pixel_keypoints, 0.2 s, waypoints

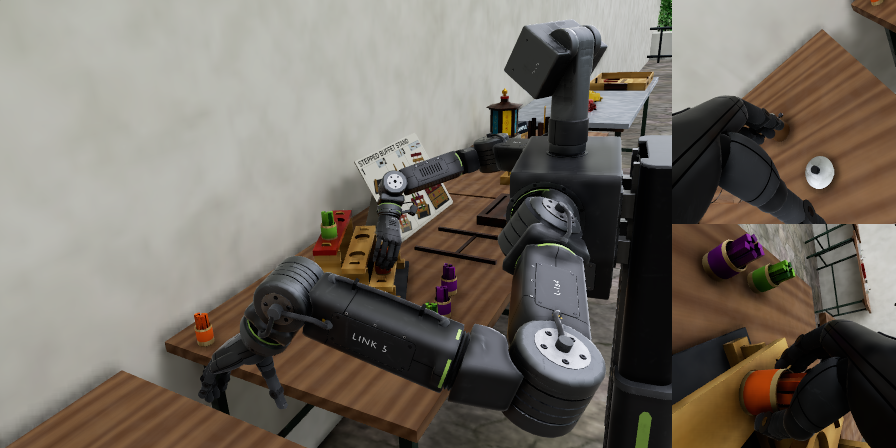R 123 98 1429, -31 91 28, 18 35 -92, 40, tips 12 11 105, 18 63 105, 4 63 105, -10 58 102, -23 60 91. L -117 231 756, 9 93 36, 90 8 -43, 81, tips 13 10 103, 18 -89 104, 3 -90 105, -11 -90 102, -24 -88 86. Base. Camera 728, -9 -93 -36

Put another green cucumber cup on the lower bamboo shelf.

R563484497543539503551557490t500490500i500513500m500513500r500517500l499519499 L400637500445763500383741500
